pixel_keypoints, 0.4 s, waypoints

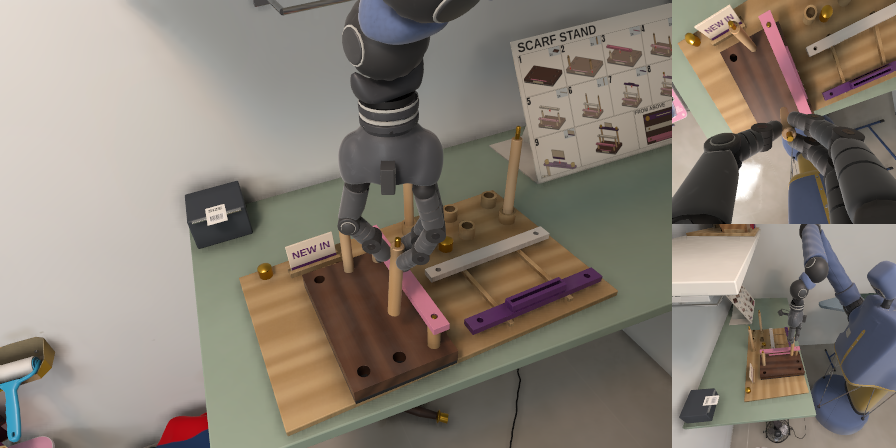R 71 30 585, 10 76 65, 99 1 -16, 5, tips 0 -13 176, 15 14 178, -15 15 178. Base. Camera 607, -12 -78 -62

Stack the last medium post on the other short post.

R550491483547598486564599486t500507497i500495498m500494498 B500500500
